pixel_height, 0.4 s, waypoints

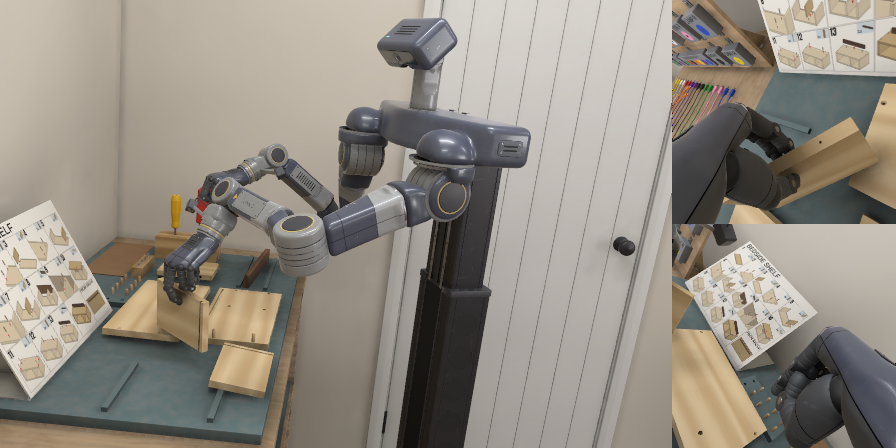R -282 422 1622, -33 91 -26, -71 -42 -57, 0, tips 21 44 80, 18 48 125, 6 44 75, -10 40 66, -22 39 60. L -275 523 1286, 0 100 0, 64 0 77, 10, tips 14 -32 124, 24 -56 126, 6 -58 125, -10 -41 57, -22 -41 51. Base. Camera 678, 3 25 97, 99 -10 0

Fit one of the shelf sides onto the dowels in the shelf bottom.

R209212256500500500500t500500501i499501500m500500500r500500501l500499501 L187293157501534500490t502483494i498510496m499508496r500497498l500500500 B500500500
